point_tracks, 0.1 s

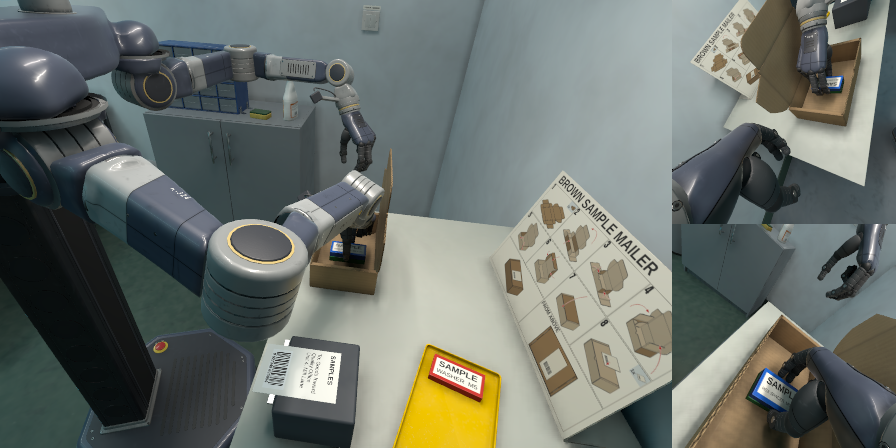R 28 55 788, -6 82 57, 13 -56 82, 48, tips 15 16 124, 24 78 125, 6 78 125, -10 42 56, -22 42 51. L 43 -171 935, -15 76 63, -66 -56 51, 42, tips 15 -18 124, 24 -75 125, 6 -75 125, -10 -40 67, -22 -39 59. Base. Camera 1319, 6 -83 -56
0: (351.2, 202.9, 0.720)
1: (345.3, 254.7, 0.760)
2: (348.1, 237.4, 0.816)
3: (0.015, 0.016, 0.124)
4: (0.024, 0.078, 0.125)
5: (0.006, 0.078, 0.125)
6: (-0.010, 0.042, 0.056)
7: (-0.022, 0.042, 0.051)
10: (358.6, 122.7, 0.859)
11: (342.9, 157.9, 0.951)
12: (357.7, 167.9, 0.920)
13: (0.015, -0.018, 0.124)
14: (0.024, -0.075, 0.125)
15: (0.006, -0.075, 0.125)
16: (-0.010, -0.040, 0.067)
17: (-0.022, -0.039, 0.059)
base: (0.000, 0.000, 0.000)

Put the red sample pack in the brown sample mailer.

0: (351.1, 202.9, 0.720)
1: (345.2, 255.0, 0.759)
2: (348.1, 237.2, 0.816)
3: (0.015, 0.014, 0.124)
4: (0.024, 0.079, 0.125)
5: (0.006, 0.079, 0.125)
6: (-0.010, 0.041, 0.059)
7: (-0.022, 0.041, 0.053)
10: (358.6, 122.7, 0.859)
11: (342.9, 157.9, 0.951)
12: (357.7, 167.9, 0.919)
15: (0.006, -0.074, 0.125)
